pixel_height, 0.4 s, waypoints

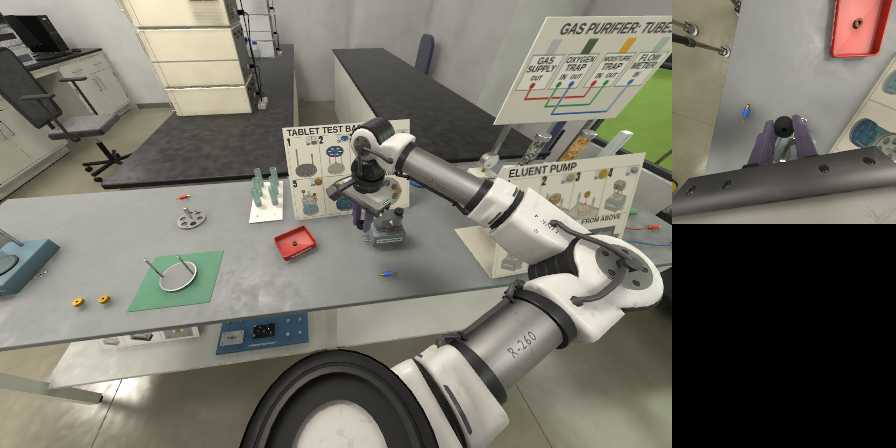R 66 414 403, -1 100 0, -69 0 72, 24. Base. Camera 558, 0 72 70, 100 0 0

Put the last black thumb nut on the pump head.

R379206144501410499476 B500499500
